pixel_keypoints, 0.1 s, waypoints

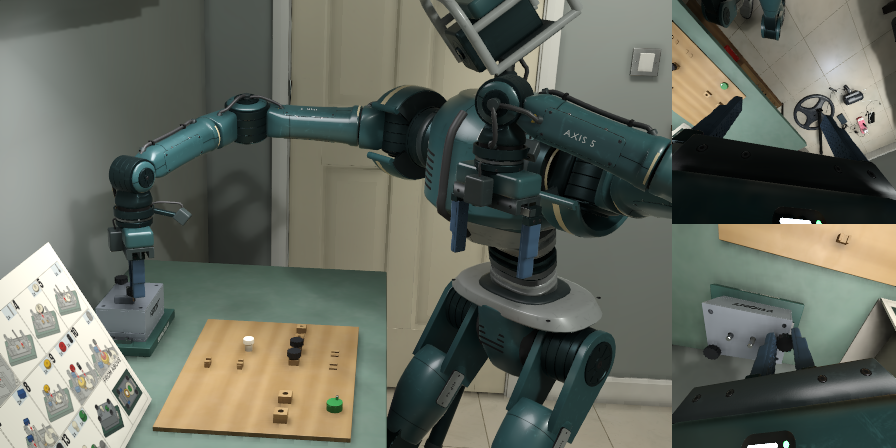R -356 114 1447, -3 95 30, 38 29 -88, 22. L 208 42 1088, -3 95 30, 60 26 -76, 110. Base. Camera 671, 3 -95 -30

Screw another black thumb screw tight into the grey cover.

R299500500301592494303599507 L660416500 B500500500
